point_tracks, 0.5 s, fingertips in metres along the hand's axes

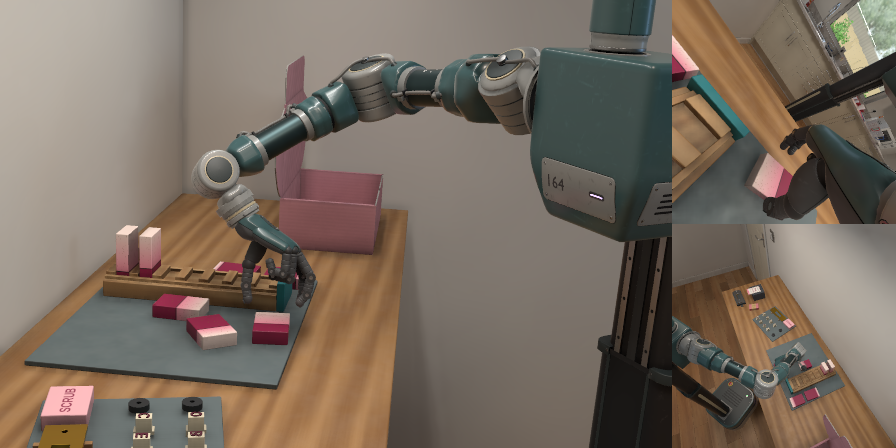R -101 120 1477, -5 100 2, 100 5 3, 71, tips 15 4 124, 24 89 126, 6 89 125, -10 41 66, -22 39 59. Base. Camera 592, 5 -96 -28
0: (276.8, 222.8, 1.475)
1: (245.7, 294.4, 1.475)
2: (300.9, 297.0, 1.478)
3 thumb: (0.015, 0.004, 0.124)
4 index: (0.024, 0.089, 0.126)
5 middle: (0.006, 0.089, 0.125)
6 ring: (-0.010, 0.041, 0.066)
7 little: (-0.022, 0.039, 0.059)
base: (0.000, 0.000, 0.000)

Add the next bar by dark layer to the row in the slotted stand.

0: (274.5, 243.8, 1.478)
1: (245.1, 315.7, 1.478)
2: (298.5, 317.4, 1.482)
3 thumb: (0.015, 0.007, 0.124)
4 index: (0.024, 0.088, 0.126)
5 middle: (0.006, 0.086, 0.125)
7 little: (-0.022, 0.040, 0.059)
